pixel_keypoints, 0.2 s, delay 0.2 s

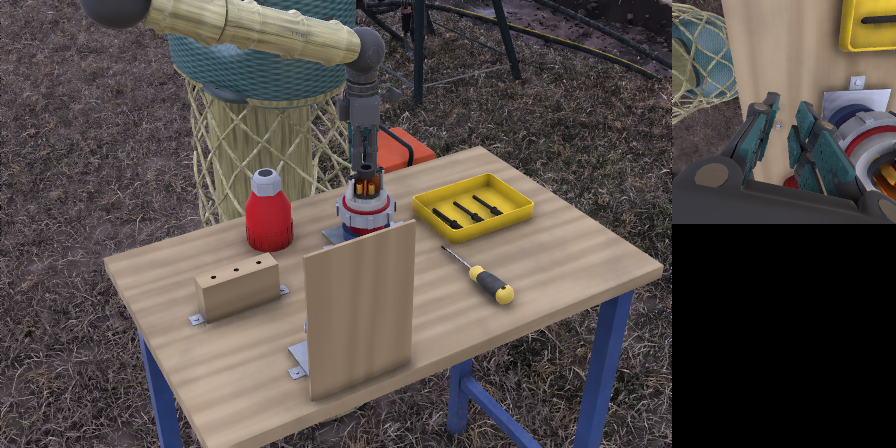R 54 -135 1690, 2 84 55, 17 54 -83, 22. Base. Camera 913, -2 -84 -54

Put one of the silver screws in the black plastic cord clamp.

R525356522523426521527441521 B500500500
